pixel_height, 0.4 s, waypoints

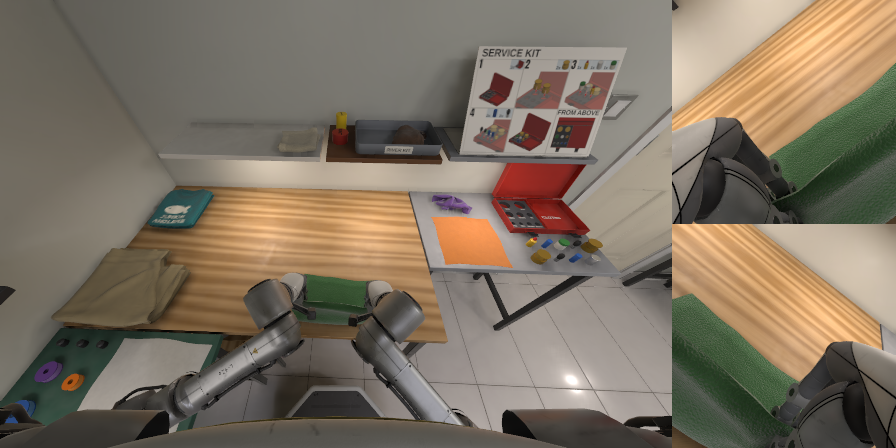R 101 652 250, -3 100 -9, 0 9 100, 1, tips 16 35 136, 26 52 135, 3 53 135, -11 51 131. L -104 652 271, 2 100 -9, -13 -8 -99, 0, tips 16 -37 135, 26 -53 135, 3 -54 134, -11 -51 131. Base. Head 0 48. Camera 737, 0 75 67, 100 0 0

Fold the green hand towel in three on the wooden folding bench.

R370303082486501499499t507549473i491476487m502489494r500501500 L302295083486500502499t507453474i491526486m502510494r500499500 B500500500
